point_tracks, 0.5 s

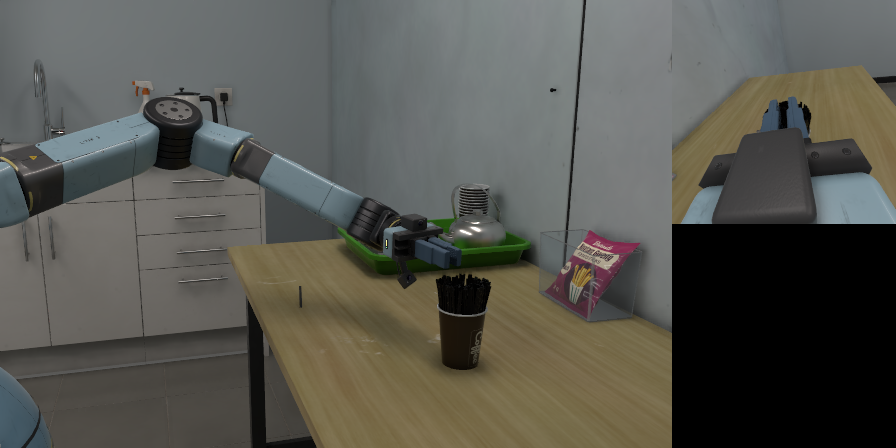R 183 54 1080, 50 24 -83, -86 13 -49, 14. Camera 1217, 0 -97 -22
0: (404.2, 237.3, 1.180)
1: (455.6, 254.6, 1.089)
2: (439.5, 257.8, 1.072)

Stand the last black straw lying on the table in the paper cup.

0: (375.4, 212.3, 1.220)
1: (412.5, 249.5, 1.138)
2: (402.4, 251.7, 1.130)
